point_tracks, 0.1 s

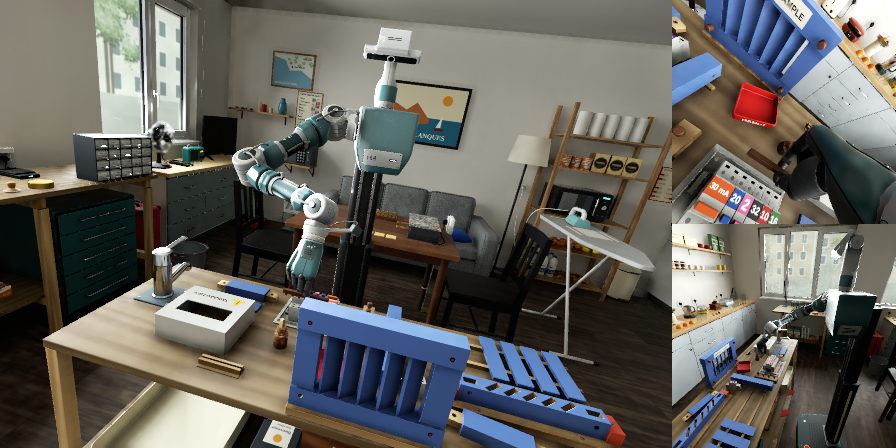R -74 181 849, -13 86 49, -24 45 -86, 0, tips 15 38 124, 16 56 126, 7 45 63, -10 42 56, -22 42 51. Base. Camera 546, 14 -95 -29
0: (310.7, 254.9, 0.790)
1: (307.6, 290.0, 0.857)
2: (305.2, 294.9, 0.840)
3: (0.015, 0.038, 0.124)
4: (0.016, 0.056, 0.126)
5: (0.007, 0.045, 0.063)
6: (-0.010, 0.042, 0.056)
7: (-0.022, 0.042, 0.051)
base: (0.000, 0.000, 0.000)

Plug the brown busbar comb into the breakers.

0: (317.8, 261.2, 0.812)
1: (314.2, 294.0, 0.882)
2: (312.0, 299.0, 0.865)
3: (0.016, 0.049, 0.121)
4: (0.019, 0.044, 0.121)
5: (0.007, 0.045, 0.062)
6: (-0.011, 0.042, 0.056)
7: (-0.021, 0.041, 0.052)
